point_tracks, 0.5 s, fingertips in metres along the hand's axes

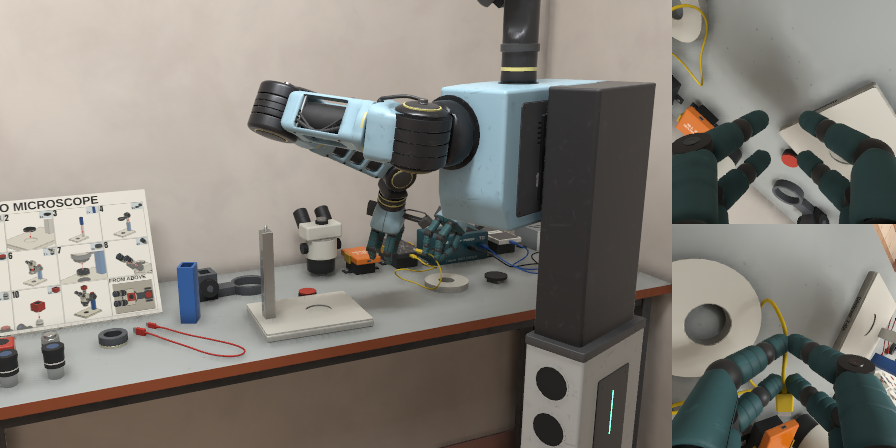R 243 75 1764, -49 85 -17, -52 -45 -73, 0, tips 19 -3 132, 19 9 132, -19 9 132, -19 -8 132. L 106 60 1575, -7 77 63, -36 57 -74, 22, tips 19 19 131, 19 -20 131, -19 -19 131, -19 19 131. Base. Camera 607, -1 -97 -25
0: (455.4, 212.0, 1.785)
1: (434.6, 254.7, 1.771)
2: (431.2, 251.4, 1.757)
3 thumb: (0.019, -0.003, 0.132)
4 index: (0.019, 0.009, 0.132)
5 middle: (-0.019, 0.009, 0.132)
6 ring: (-0.019, -0.008, 0.132)
10: (389.4, 207.7, 1.499)
11: (379.8, 256.0, 1.559)
12: (385.7, 244.6, 1.590)
13 thumb: (0.019, 0.019, 0.131)
14 index: (0.019, -0.020, 0.131)
15 middle: (-0.019, -0.019, 0.131)
16 ring: (-0.019, 0.019, 0.131)
base: (0.000, 0.000, 0.000)

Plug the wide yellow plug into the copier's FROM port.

0: (464.6, 205.5, 1.797)
1: (450.4, 250.1, 1.820)
2: (445.1, 248.8, 1.808)
3 thumb: (0.019, 0.005, 0.128)
4 index: (0.019, -0.005, 0.126)
5 middle: (-0.019, -0.002, 0.127)
6 ring: (-0.019, 0.003, 0.127)
10: (389.3, 207.6, 1.499)
11: (379.7, 255.9, 1.559)
12: (385.7, 244.5, 1.590)
14 index: (0.019, -0.019, 0.131)
16 ring: (-0.019, 0.018, 0.131)
